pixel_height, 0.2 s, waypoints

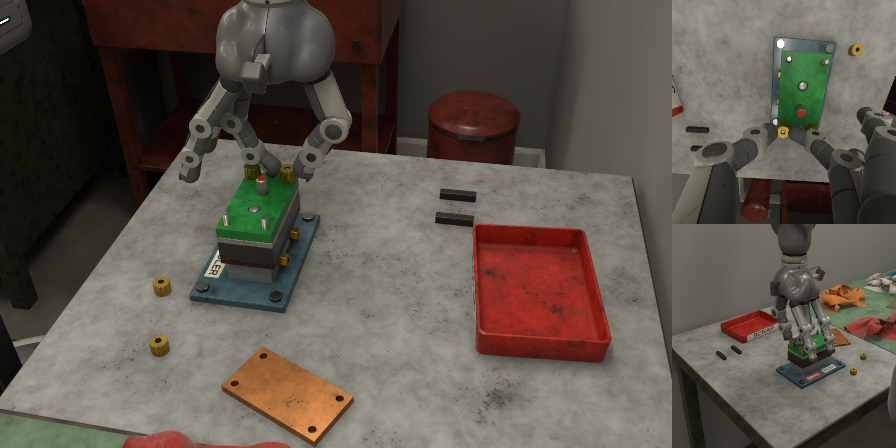R -64 405 653, 0 100 0, -98 0 19, 12, tips 0 -20 176, 30 98 175, 0 16 178, -30 100 175. Base. Camera 512, -2 60 80, 100 3 0

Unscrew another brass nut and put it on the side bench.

R285155109500546500505t500497500i500501499m500503500r500501500 B500500500
